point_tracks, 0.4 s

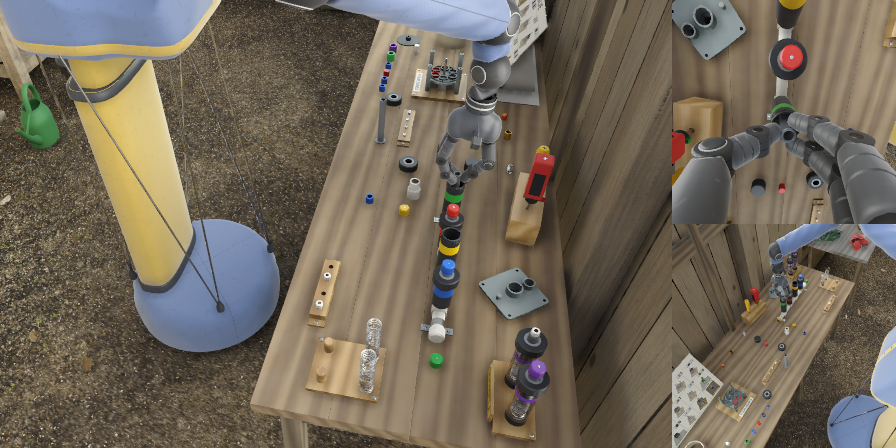R 280 -114 1287, -7 70 71, -98 -19 9, 5, tips 0 -14 176, 15 14 178, -15 13 178. Base. Camera 1019, 0 -71 -70
0: (471.5, 129.3, 1.202)
1: (464.3, 173.7, 1.286)
2: (453.4, 171.7, 1.288)
3: (0.000, -0.014, 0.176)
4: (0.015, 0.014, 0.178)
5: (-0.015, 0.013, 0.178)
base: (0.000, 0.000, 0.000)

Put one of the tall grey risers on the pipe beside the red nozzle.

0: (471.9, 128.1, 1.199)
1: (466.0, 172.9, 1.283)
2: (452.5, 170.4, 1.286)
3: (0.000, -0.018, 0.176)
4: (0.015, 0.017, 0.178)
5: (-0.015, 0.016, 0.178)
base: (0.000, 0.000, 0.001)
